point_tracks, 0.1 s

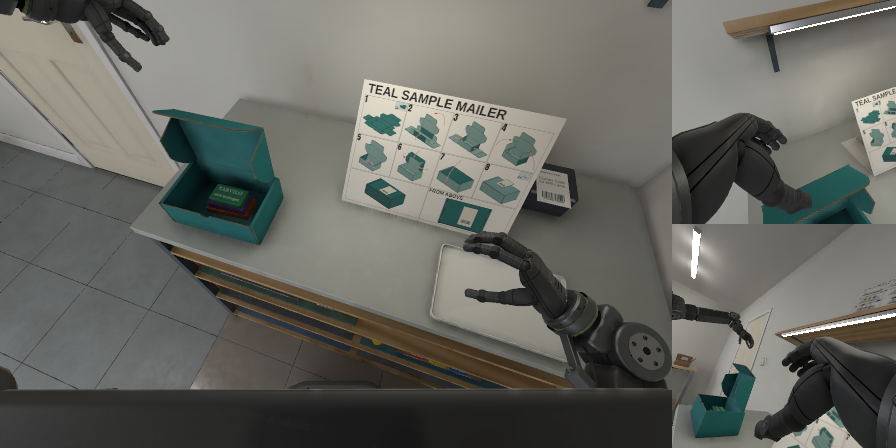R 201 69 435, -83 -8 56, -18 -90 -40, 71, tips 12 -3 104, 18 80 105, 3 81 105, -11 81 102, -23 81 89. L -308 -287 483, 50 53 69, -29 85 -44, 63, tips 13 -1 105, 17 -77 105, 3 -77 105, -10 -77 102, -23 -79 90. Base. Head 0 57. Camera 647, 0 -54 -84
0: (575.4, 285.3, 0.368)
1: (471.2, 294.1, 0.453)
2: (471.2, 242.6, 0.417)
3: (0.012, -0.003, 0.104)
4: (0.018, 0.080, 0.105)
5: (0.003, 0.081, 0.105)
6: (-0.011, 0.081, 0.102)
7: (-0.023, 0.081, 0.089)
10: (64.2, -34.2, 0.401)
11: (131.9, 63.9, 0.465)
12: (161.0, 33.8, 0.501)
13: (0.013, -0.001, 0.105)
14: (0.017, -0.077, 0.105)
15: (0.003, -0.077, 0.105)
16: (-0.010, -0.077, 0.102)
17: (-0.023, -0.079, 0.090)
base: (0.000, 0.000, 0.000)
head: (-0.001, 1.000)

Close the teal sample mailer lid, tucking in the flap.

0: (497.9, 247.9, 0.435)
1: (420.3, 283.9, 0.484)
2: (410.0, 230.5, 0.473)
6: (-0.010, 0.081, 0.102)
10: (64.0, -34.3, 0.400)
11: (131.8, 63.8, 0.465)
12: (160.9, 33.8, 0.501)
13: (0.013, -0.001, 0.104)
17: (-0.023, -0.079, 0.091)
